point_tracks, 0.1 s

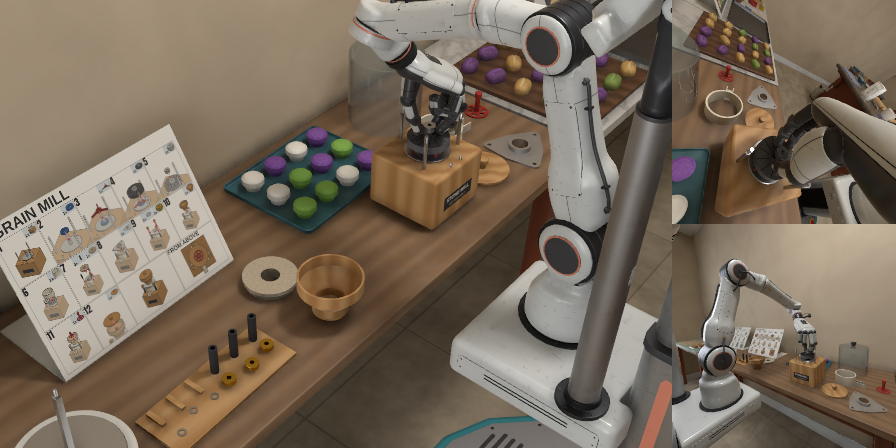R 191 -205 1966, -1 79 62, 94 -21 27, 23, tips 21 44 177, 34 89 178, 8 89 178, -14 58 86, -31 57 78. Base. Camera 1275, 1 -78 -63
0: (431.7, 71.7, 1.892)
1: (418.1, 125.1, 1.960)
2: (437.4, 121.4, 1.972)
3: (0.021, 0.044, 0.177)
4: (0.034, 0.089, 0.178)
5: (0.008, 0.089, 0.178)
6: (-0.014, 0.058, 0.086)
7: (-0.031, 0.057, 0.078)
base: (0.000, 0.000, 0.000)

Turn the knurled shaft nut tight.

0: (432.5, 71.7, 1.890)
1: (421.1, 127.2, 1.952)
2: (434.9, 118.8, 1.977)
3: (0.021, 0.043, 0.176)
6: (-0.014, 0.058, 0.087)
7: (-0.030, 0.057, 0.078)
